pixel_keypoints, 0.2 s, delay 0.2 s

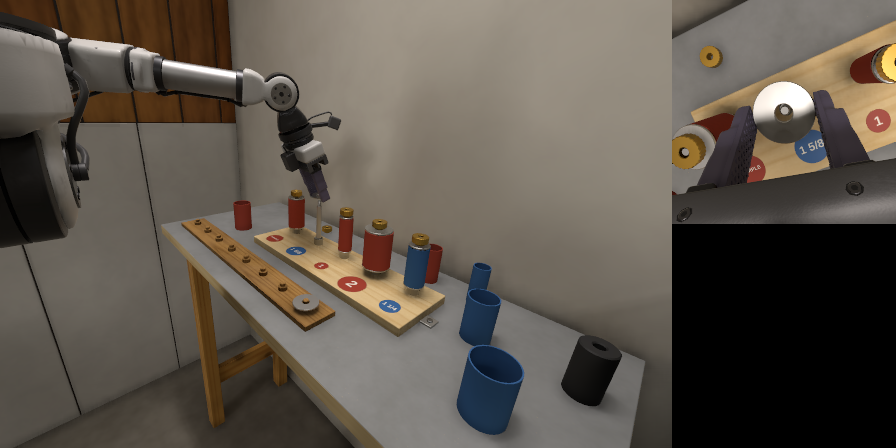R -40 -71 700, 29 80 52, 52 32 -79, 44. Base. Camera 327, 4 -94 -35

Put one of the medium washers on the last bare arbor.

R463386508476454503487464511
